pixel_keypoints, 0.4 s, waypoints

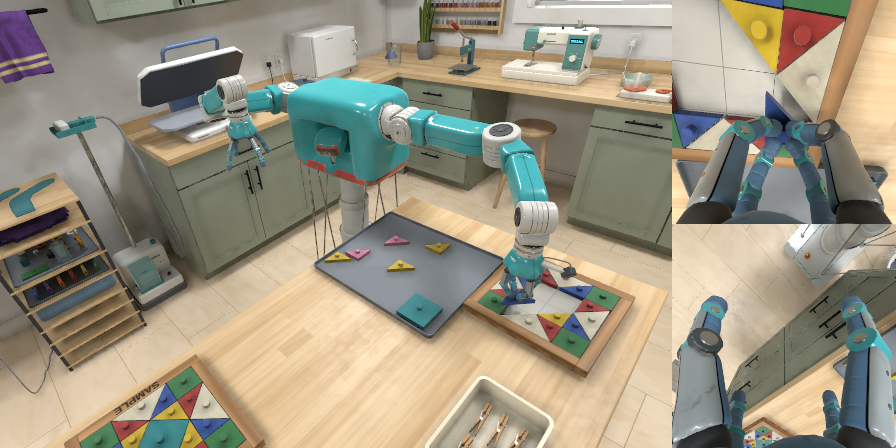R -274 -207 1230, 10 82 56, 72 33 -61, 126, tips 0 -73 123, 72 0 123, 0 72 123, -72 0 123. L 431 163 928, 8 83 55, 9 55 -83, 10, tips 0 12 122, 12 0 122, 0 -12 122, -11 0 123. Base. Camera 766, -10 -82 -56

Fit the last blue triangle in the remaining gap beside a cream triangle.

R404345500 L688552504682614508678605499t500495498i493501497m500507496r508501496 B500500500
